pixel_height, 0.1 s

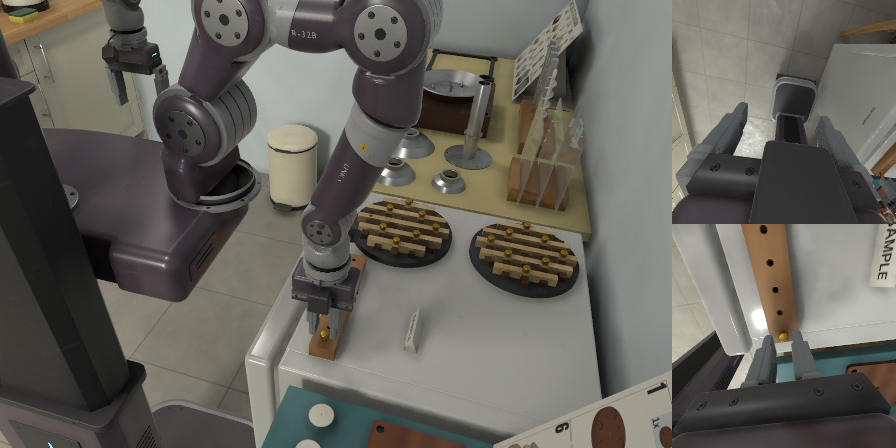R 1 640 543, -1 100 0, 97 1 -26, 24. L -395 473 1005, 0 100 0, 96 0 -27, 94. Base. Camera 704, 2 62 79, 100 -3 0

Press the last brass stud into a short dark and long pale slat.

R324326063500500500500 L142101231500500500500 B500500500
